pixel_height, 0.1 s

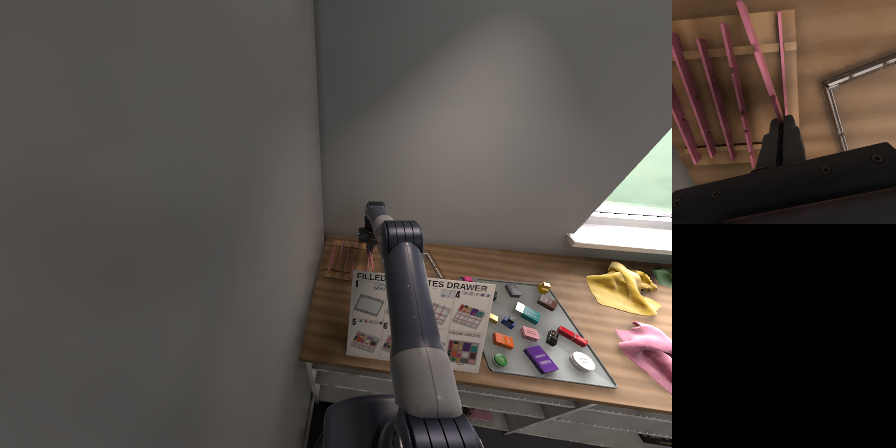R 151 736 694, -1 100 0, 100 1 3, 3. Base. Camera 825, 0 64 77, 100 0 0

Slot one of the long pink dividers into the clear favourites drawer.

R378251094500465500497 B500500500
